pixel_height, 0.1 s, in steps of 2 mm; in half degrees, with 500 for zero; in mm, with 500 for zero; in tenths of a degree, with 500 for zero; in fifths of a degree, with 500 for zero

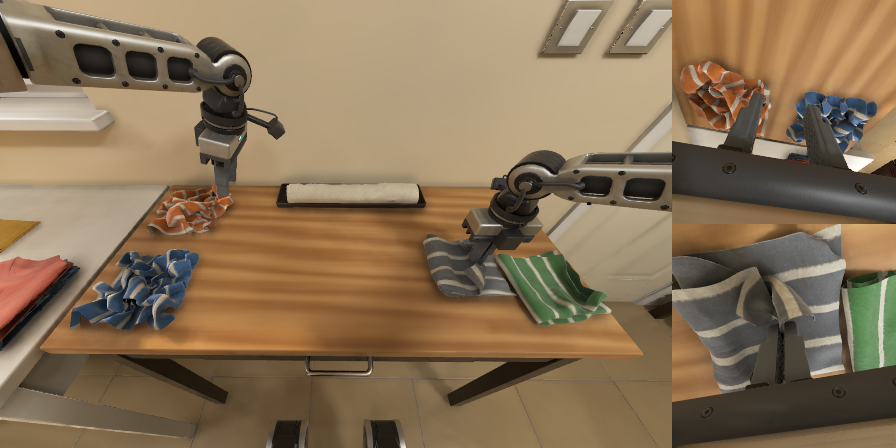R 308 416 308, 0 100 0, 100 0 -1, 4. L -223 288 399, -29 96 -1, 0 -1 -100, 40. Base. Head 0 46. Camera 1259, 0 72 70, 100 0 0

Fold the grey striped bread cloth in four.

R478256421500500510496 L226181485 B500500500
